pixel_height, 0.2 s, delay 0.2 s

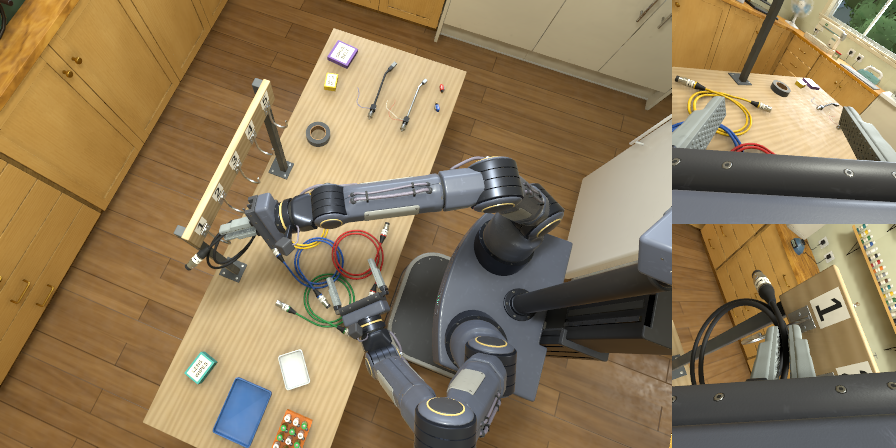R -226 813 220, -94 31 -14, -34 -83 44, 9. L 32 1024 169, -33 7 94, 85 -41 33, 110. Base. Camera 1222, -1 96 28, 100 1 0

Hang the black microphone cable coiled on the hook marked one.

R227229389500500501491 L350272197
